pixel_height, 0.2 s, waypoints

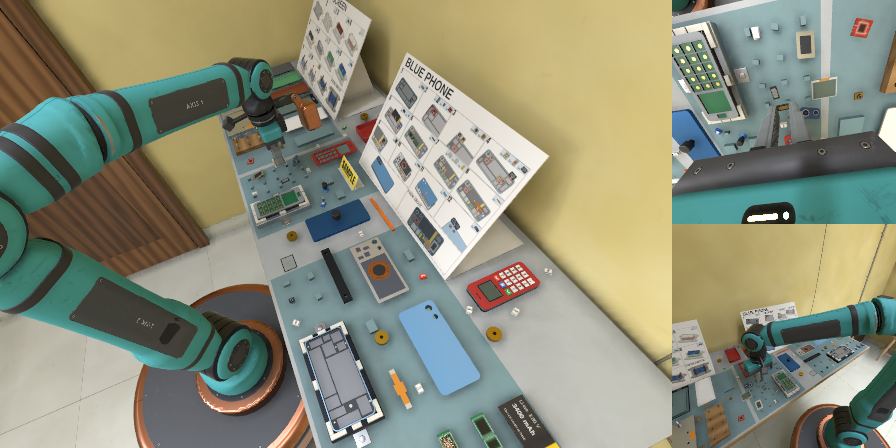R -245 572 706, -1 100 1, -42 -1 91, 15. Camera 646, -12 77 62, 99 15 0

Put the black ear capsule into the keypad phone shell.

R287169081499505499496
